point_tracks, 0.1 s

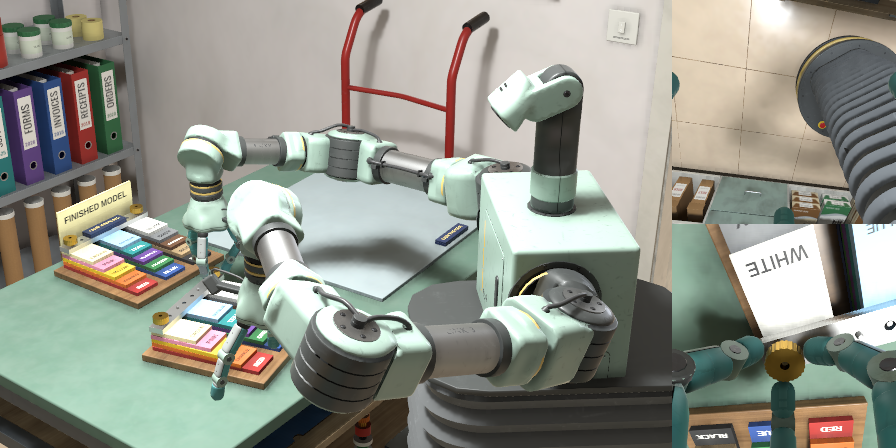R -233 83 1969, 2 90 43, -95 15 -29, 32, tips 0 -24 145, 20 12 146, -21 11 146. L -87 201 1425, 1 90 43, -3 -43 90, 142, tips 0 82 147, 71 -41 147, -71 -41 147. Base. Camera 1840, -1 -90 -43
0: (207.0, 209.1, 1.918)
1: (224.8, 264.8, 1.977)
2: (197.9, 269.4, 1.962)
3: (0.000, -0.024, 0.145)
4: (0.020, 0.012, 0.146)
5: (-0.021, 0.011, 0.146)
10: (267.6, 293.7, 1.373)
11: (272.6, 339.4, 1.498)
12: (269.8, 405.6, 1.351)
13: (0.000, 0.082, 0.147)
14: (0.071, -0.041, 0.147)
15: (-0.071, -0.041, 0.147)
base: (0.000, 0.000, 0.000)

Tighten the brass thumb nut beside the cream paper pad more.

0: (204.7, 198.3, 1.903)
1: (223.6, 254.2, 1.964)
2: (194.9, 259.9, 1.944)
3: (0.000, -0.025, 0.146)
4: (0.022, 0.013, 0.147)
5: (-0.023, 0.013, 0.147)
10: (267.6, 293.8, 1.373)
11: (272.7, 339.4, 1.498)
12: (269.8, 405.7, 1.351)
